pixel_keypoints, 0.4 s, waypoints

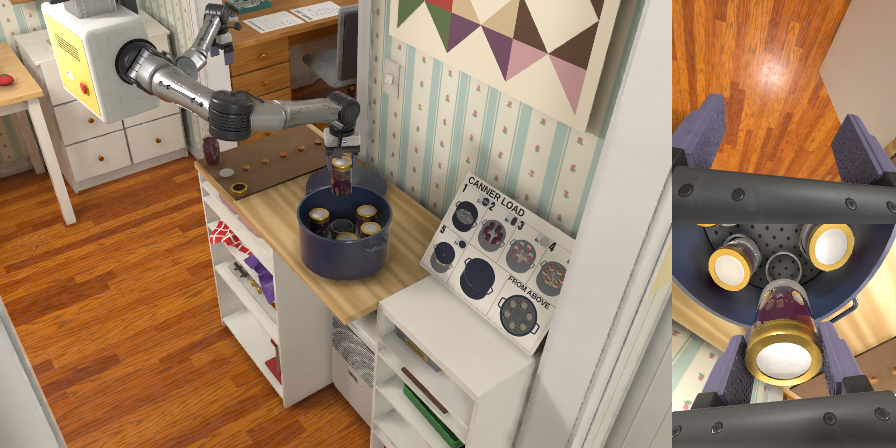R 16 -169 1814, 0 79 62, -100 5 -6, 57. L -451 -661 2565, 0 79 62, 66 46 -60, 94. Base. Camera 2083, 0 -79 -62

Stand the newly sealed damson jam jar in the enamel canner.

R505395533516448531493448532 L383206500 B500500500
